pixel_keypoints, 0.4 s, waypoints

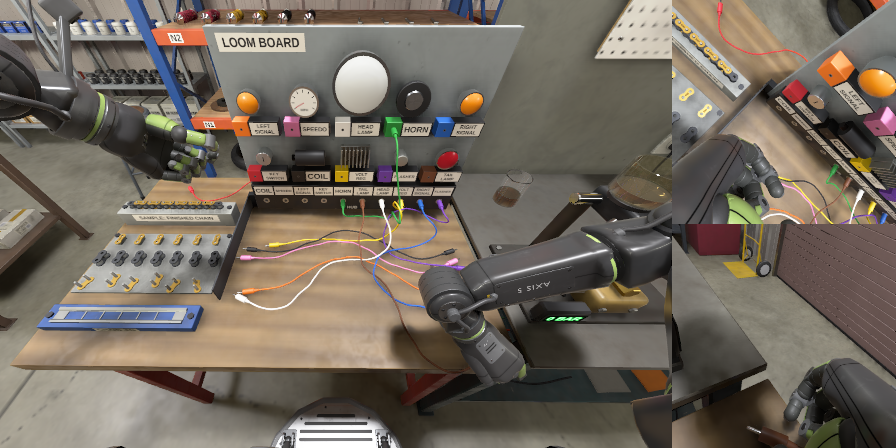R 295 247 479, 30 46 84, 59 60 -54, 11, tips 17 29 106, 18 66 108, 6 44 74, -10 40 66, -21 39 59. L -185 -113 396, 89 14 44, 45 -8 -89, 10, tips 18 -29 106, 17 -65 108, 7 -44 74, -10 -40 66, -22 -39 59. Base. Head 0 47. Camera 531, 0 -68 -73

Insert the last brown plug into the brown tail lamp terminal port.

R665685519641676518658700512t500499500i499500500m500500501r500500500l500500500 L292361501385389495385400506t500500500i500500500m500500500r500500500l500500500 B500500500 E501500
